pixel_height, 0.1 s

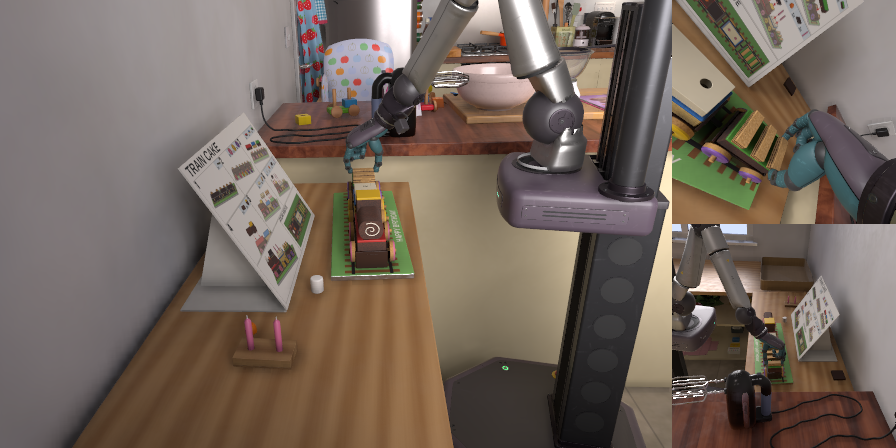R 52 400 1261, 1 96 29, -100 0 1, 33, tips 15 13 125, 15 78 126, 6 44 69, -10 41 61, -21 40 55. Base. Camera 494, -2 40 92, 100 4 0

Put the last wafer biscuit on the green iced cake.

R361167093500500500485t501504500i500495500m500500500r500500500l500500500 B500500500
